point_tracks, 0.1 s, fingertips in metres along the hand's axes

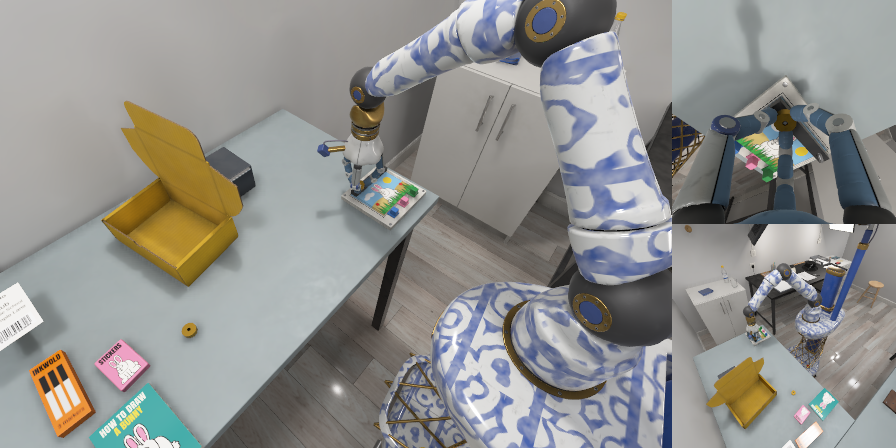R 59 -100 846, -2 63 78, 32 -73 60, 19, tips 0 -17 146, 18 6 146, -13 10 146. Base. Camera 651, 2 -62 -78
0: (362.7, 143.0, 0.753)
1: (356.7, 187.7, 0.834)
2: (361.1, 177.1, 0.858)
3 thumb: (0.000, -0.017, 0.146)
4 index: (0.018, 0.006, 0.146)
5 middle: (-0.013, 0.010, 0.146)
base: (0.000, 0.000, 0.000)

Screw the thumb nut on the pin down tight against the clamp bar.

0: (361.8, 142.9, 0.752)
1: (357.0, 184.9, 0.840)
2: (359.8, 179.7, 0.851)
3 thumb: (0.001, 0.003, 0.136)
4 index: (-0.011, 0.001, 0.130)
5 middle: (0.003, -0.014, 0.130)
base: (0.000, 0.000, 0.001)
